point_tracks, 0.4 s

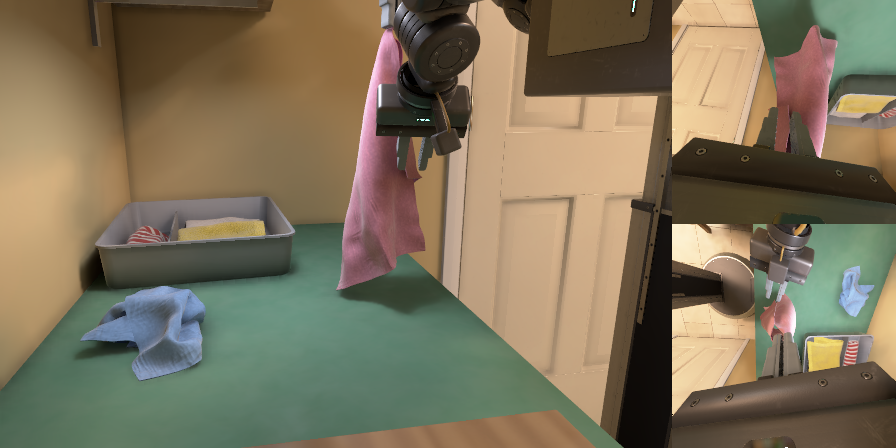R 79 -290 691, -3 99 13, -88 3 -47, 2. L 108 -91 688, 2 52 85, -100 -3 4, 18. Base. Camera 301, 0 -97 -24
0: (394.8, -72.1, 0.675)
1: (397.3, 19.7, 0.696)
2: (384.3, 17.2, 0.686)
10: (423.0, 95.8, 0.586)
11: (397.9, 158.5, 0.689)
12: (425.1, 159.3, 0.688)
base: (0.000, 0.000, 0.000)

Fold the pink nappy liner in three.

0: (394.8, -72.4, 0.675)
1: (398.1, 19.7, 0.696)
2: (383.5, 16.8, 0.685)
10: (423.5, 95.9, 0.586)
11: (398.3, 158.4, 0.690)
12: (425.5, 159.3, 0.688)
